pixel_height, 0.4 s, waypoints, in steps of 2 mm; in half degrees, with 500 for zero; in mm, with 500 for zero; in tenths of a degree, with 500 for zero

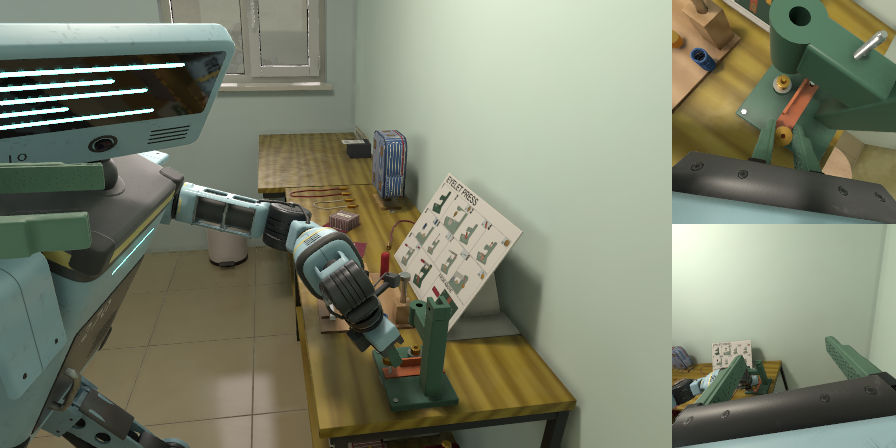R -177 113 303, 93 7 36, 36 -2 -93, 110. L 109 589 728, 42 88 24, 51 0 -86, 23. Base. Camera 1431, 0 40 92, 100 -1 0

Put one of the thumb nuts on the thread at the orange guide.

R077199659 L392361412500500500477 B500500500
